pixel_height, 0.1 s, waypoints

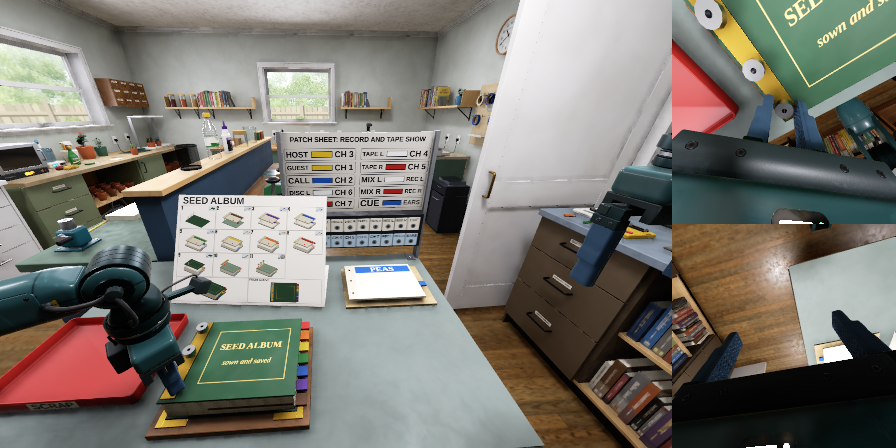R 352 170 224, 0 100 0, -100 0 -4, 110. L -268 391 237, 1 100 1, 72 0 -70, 26. Base. Camera 474, 0 43 90, 100 0 0

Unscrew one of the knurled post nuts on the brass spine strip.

R632271304 L171377083500499500489 B500500500
